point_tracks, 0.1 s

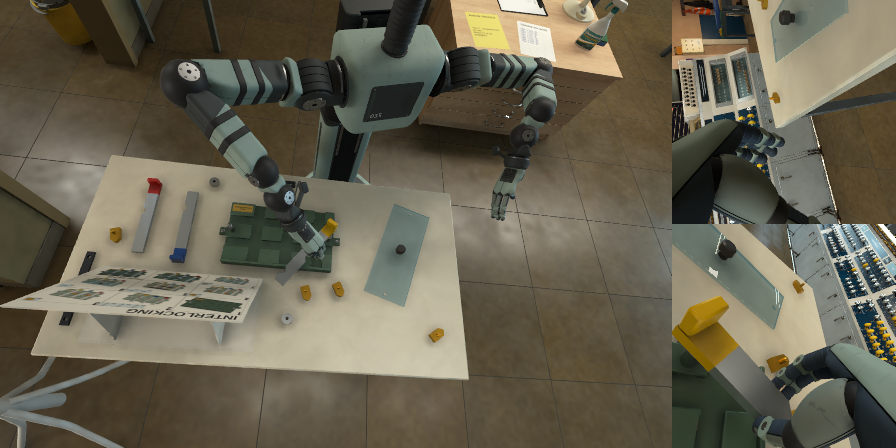R -68 65 885, -13 43 89, 77 61 -18, 24, tips 13 20 104, 19 57 105, 5 57 105, -9 36 47. L 498 -54 972, 34 76 56, 71 -59 37, 81, tips 13 10 103, 18 -89 104, 3 -89 105, -11 -90 102. Base. Camera 923, 13 -40 -91
0: (312.8, 228.8, 0.777)
1: (303.6, 242.0, 0.889)
2: (316.0, 252.3, 0.880)
3: (0.013, 0.020, 0.104)
4: (0.019, 0.057, 0.105)
5: (0.005, 0.057, 0.105)
6: (-0.009, 0.036, 0.047)
10: (500.9, 170.7, 0.904)
11: (511.7, 195.4, 0.990)
12: (493.9, 214.8, 0.953)
13: (0.013, 0.010, 0.103)
14: (0.018, -0.089, 0.104)
15: (0.003, -0.089, 0.105)
16: (-0.011, -0.090, 0.102)
base: (0.000, 0.000, 0.000)

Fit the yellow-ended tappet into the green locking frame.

0: (305.1, 222.5, 0.782)
1: (298.3, 238.4, 0.892)
2: (307.2, 244.4, 0.887)
3: (0.015, 0.045, 0.095)
4: (0.018, 0.043, 0.101)
5: (0.005, 0.045, 0.100)
10: (501.2, 171.2, 0.904)
11: (511.9, 195.8, 0.991)
12: (494.1, 215.2, 0.953)
